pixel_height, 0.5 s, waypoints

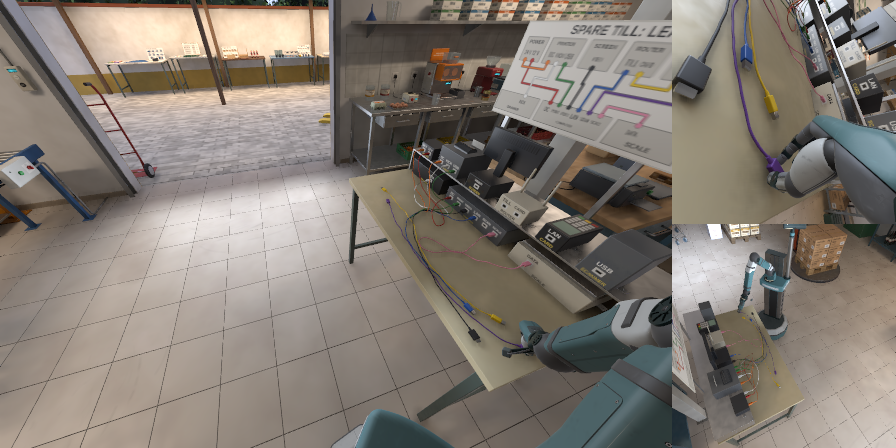R 592 750 262, 33 93 -14, 39 0 92, 6, tips 15 31 124, 16 60 126, 6 43 74. Base. Head 32 42. Camera 766, 0 67 74, 100 0 0

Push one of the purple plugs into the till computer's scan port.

R524345014496488489494t500506499i500496498m500500495 B500500500
